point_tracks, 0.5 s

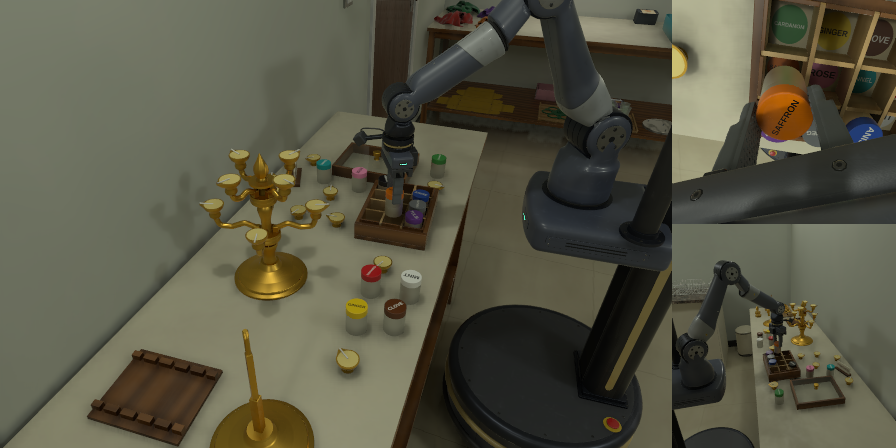R 138 -72 1170, 1 83 56, -14 -56 82, 41. Base. Camera 729, 0 -82 -57
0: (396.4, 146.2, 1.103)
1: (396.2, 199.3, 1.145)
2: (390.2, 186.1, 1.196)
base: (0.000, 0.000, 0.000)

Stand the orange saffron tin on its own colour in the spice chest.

0: (394.4, 168.2, 1.133)
1: (393.9, 218.2, 1.179)
2: (388.9, 206.3, 1.223)
